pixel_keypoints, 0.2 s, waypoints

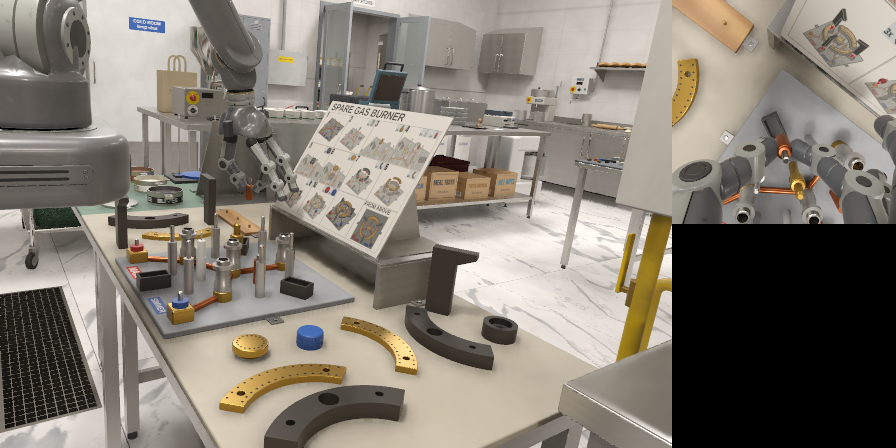R -193 -88 1160, 3 93 37, 92 12 -38, 8, tips 0 -17 175, 30 95 176, 0 15 178, -30 98 175. Base. Camera 405, 8 -96 -27

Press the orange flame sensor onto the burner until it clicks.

R412362455412445456421446460t500524488i500500500m500459476r500500500
